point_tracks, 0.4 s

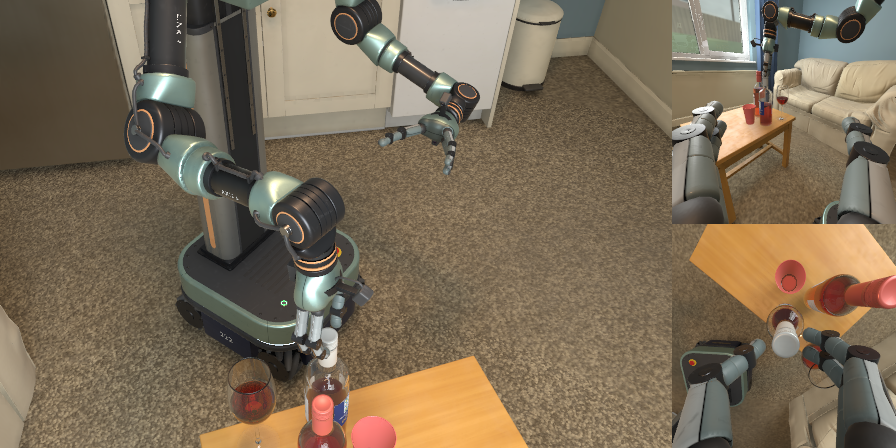R -14 165 922, 9 76 64, -47 60 -65, 41, tips 0 -29 145, 12 29 146, -12 29 146. L 167 -148 1270, -52 57 -63, -85 -37 37, 126, tips 0 75 145, 12 -74 147, -12 -74 147. Camera 1543, 2 -73 -68
0: (317.4, 275.9, 0.846)
1: (335.2, 318.2, 0.942)
2: (316.0, 347.0, 0.902)
3: (0.000, -0.029, 0.145)
4: (0.012, 0.029, 0.146)
5: (-0.012, 0.029, 0.146)
10: (439.1, 124.7, 1.346)
11: (384.2, 140.4, 1.298)
12: (447.4, 163.5, 1.243)
13: (0.000, 0.075, 0.145)
14: (0.012, -0.074, 0.147)
15: (-0.012, -0.074, 0.147)

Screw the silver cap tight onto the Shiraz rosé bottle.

0: (326.4, 279.6, 0.839)
1: (322.2, 316.7, 0.943)
2: (332.0, 348.8, 0.900)
5: (-0.012, 0.029, 0.147)
10: (439.2, 124.8, 1.347)
11: (384.3, 140.5, 1.298)
12: (447.5, 163.6, 1.244)
